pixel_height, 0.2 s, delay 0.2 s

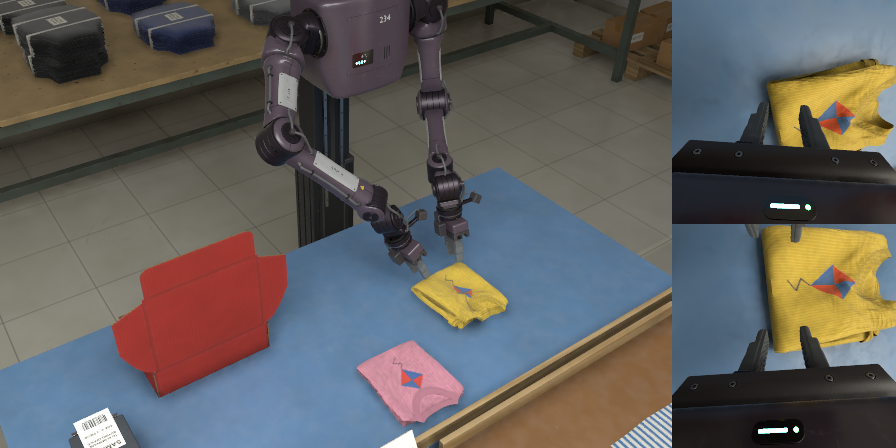R 216 1285 1511, 47 88 6, 54 -23 -81, 37. L 320 1283 1581, 17 97 -15, 36 -21 -91, 37. Base. Camera 1350, -1 60 80, 100 1 0

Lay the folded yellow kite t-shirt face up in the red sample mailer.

R419277044 L454259046
